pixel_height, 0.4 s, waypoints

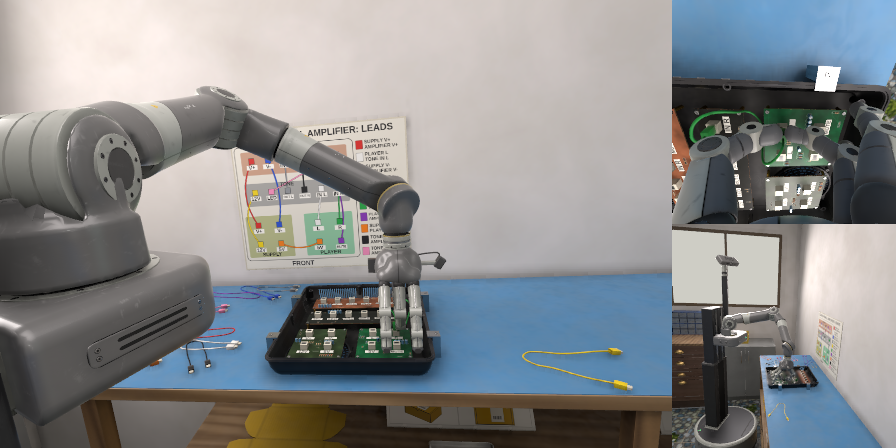R 113 388 767, -1 100 -7, -14 -7 -99, 2, tips 0 -14 158, 30 94 176, 0 11 161, -30 94 176. Base. Camera 437, -2 19 98, 100 8 0

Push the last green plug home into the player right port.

R401317062500500500514t500491500i500514493m500511500r500514493 B500500500
